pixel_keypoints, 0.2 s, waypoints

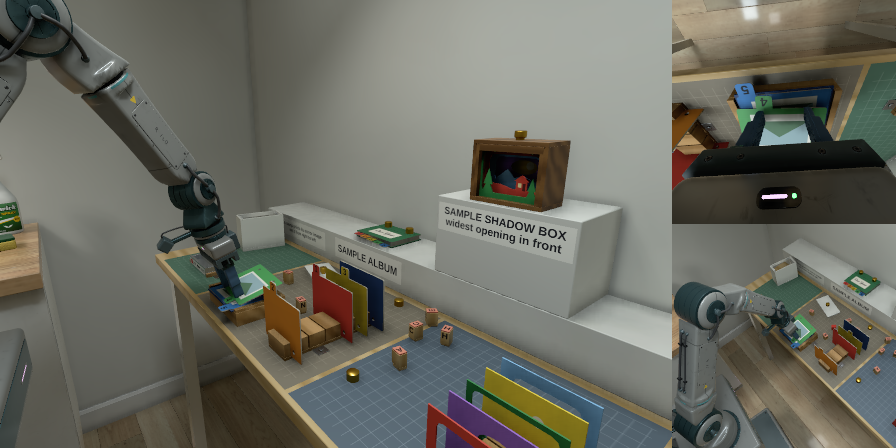R -225 133 864, 23 88 41, -59 -21 78, 56. Base. Camera 408, -2 -96 -26

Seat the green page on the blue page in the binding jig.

R376519501401599504389584498 B500500500
